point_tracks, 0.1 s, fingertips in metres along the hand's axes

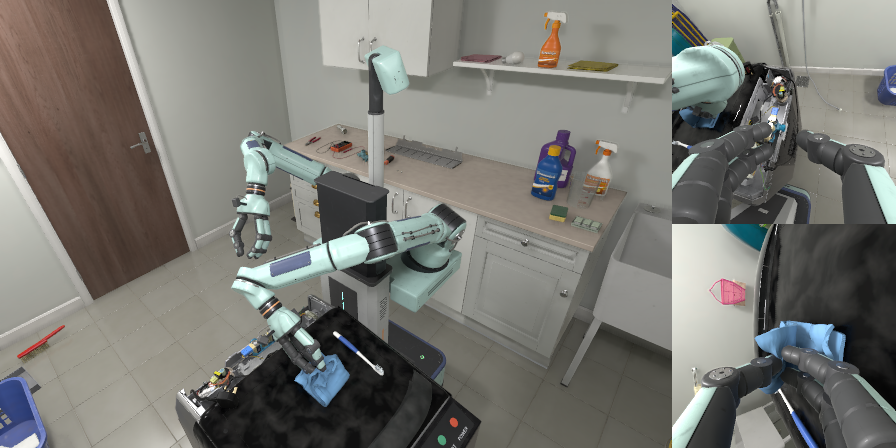R -50 370 985, 65 75 -11, -41 48 77, 0, tips 0 -13 177, 15 6 177, -15 6 177. L -276 84 1165, -12 99 -7, -87 -7 48, 30, tips 0 27 176, 15 -25 178, -15 -26 178. Camera 1869, -6 -84 -54
0: (287.0, 328.0, 0.999)
1: (317.5, 363.0, 0.977)
2: (314.6, 364.4, 0.993)
3 thumb: (0.000, -0.013, 0.177)
4 index: (0.015, 0.006, 0.177)
5 middle: (-0.015, 0.006, 0.177)
10: (251.8, 211.9, 1.174)
11: (240.4, 249.2, 1.177)
12: (252.6, 250.9, 1.153)
13 thumb: (0.000, 0.027, 0.176)
14 index: (0.015, -0.025, 0.178)
15 middle: (-0.015, -0.026, 0.178)

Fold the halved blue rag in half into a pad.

0: (286.0, 327.1, 1.000)
1: (316.5, 362.0, 0.979)
2: (313.7, 363.4, 0.995)
3 thumb: (0.000, 0.011, 0.165)
4 index: (0.015, -0.010, 0.169)
5 middle: (-0.015, -0.010, 0.170)
10: (251.8, 211.9, 1.174)
11: (240.4, 249.1, 1.177)
12: (252.7, 250.9, 1.153)
13 thumb: (0.000, 0.027, 0.177)
15 middle: (-0.015, -0.025, 0.178)
